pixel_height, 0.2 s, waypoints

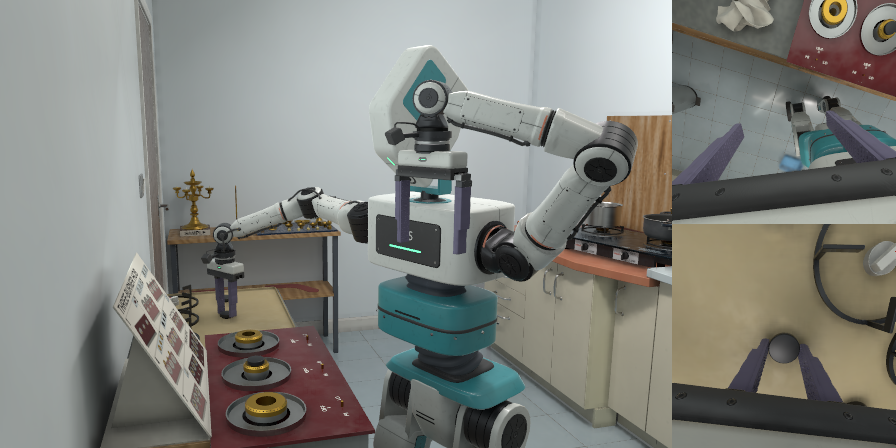R -358 613 1834, 0 100 0, -78 0 63, 46. L 173 223 1064, 0 100 -1, -63 1 78, 128. Base. Camera 638, 0 18 98, 100 1 0

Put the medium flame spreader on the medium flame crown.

R226303050500500500494 L429240415501500500500 B500500500
